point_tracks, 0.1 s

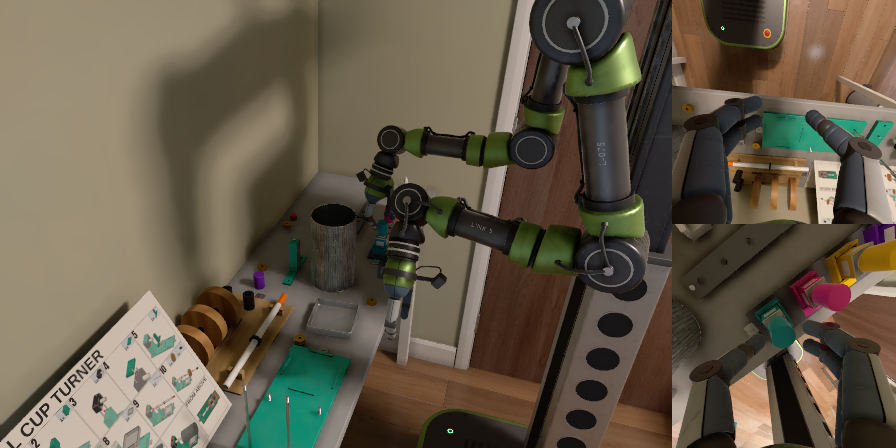R 130 -14 1601, 14 74 66, 71 -54 45, 41, tips 0 -29 145, 12 28 147, -12 28 147. L 117 191 1128, -2 85 53, -30 50 -81, 47, tips 0 33 145, 12 -31 147, -12 -31 147. Base. Camera 1751, 2 -85 -53
0: (377.9, 184.4, 1.522)
1: (374.2, 224.0, 1.588)
2: (388.9, 212.4, 1.615)
3: (0.000, -0.029, 0.145)
4: (0.012, 0.028, 0.147)
5: (-0.012, 0.028, 0.147)
10: (399.1, 271.4, 1.064)
11: (390.7, 331.8, 1.101)
12: (398.0, 309.9, 1.155)
13: (0.000, 0.033, 0.145)
14: (0.012, -0.031, 0.147)
15: (-0.012, -0.031, 0.147)
base: (0.000, 0.000, 0.000)

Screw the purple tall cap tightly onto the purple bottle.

0: (373.0, 172.2, 1.491)
1: (369.7, 213.0, 1.557)
2: (383.0, 200.3, 1.588)
3: (0.000, -0.030, 0.145)
5: (-0.012, 0.029, 0.147)
10: (399.2, 271.4, 1.064)
11: (390.8, 331.8, 1.100)
12: (398.1, 309.9, 1.155)
14: (0.012, -0.032, 0.146)
15: (-0.012, -0.032, 0.146)
